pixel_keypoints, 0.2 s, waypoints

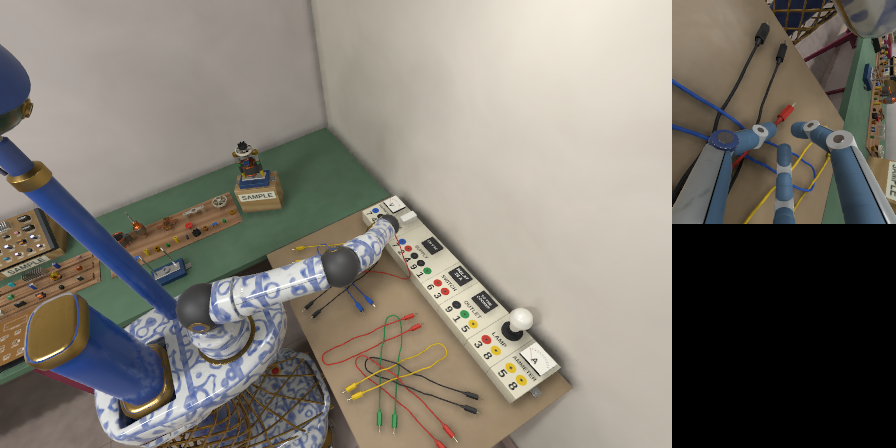R -3 158 1179, -66 60 46, -56 -79 25, 21, tips 0 -19 147, 16 9 147, -16 9 146. Base. Camera 1052, -10 -64 -76

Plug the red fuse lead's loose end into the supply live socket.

R518544511498581510491563512t500500500i500500500m500500500 B500500500
